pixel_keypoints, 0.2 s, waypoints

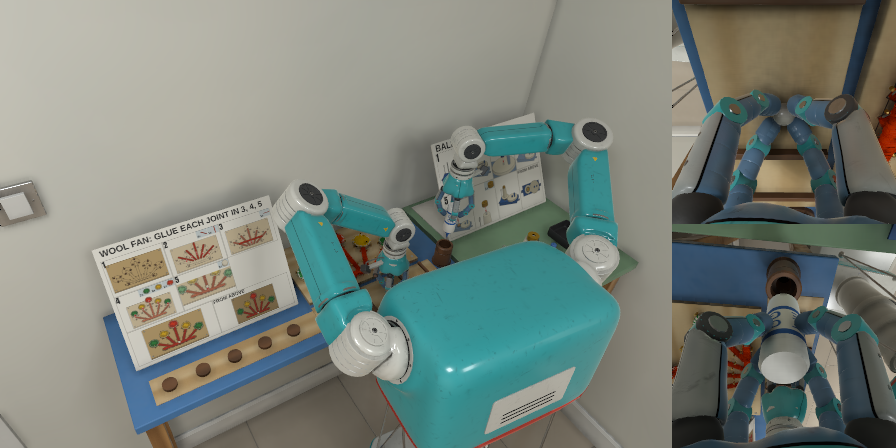R 313 -31 1351, -2 76 65, -17 64 -75, 26, tips 0 -20 123, 20 0 123, 0 20 123, -20 0 123. L 147 167 1368, -2 76 65, -97 -18 18, 13, tips 0 13 123, 13 0 124, 0 -14 123, -13 0 123. Base. Camera 1834, 2 -76 -65

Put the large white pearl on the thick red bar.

R623427500615476496615487504t500510496i483504492m500481490r517504492 L555534493547581493554583494t500498499i495500498m500503498r505500498 B500500500
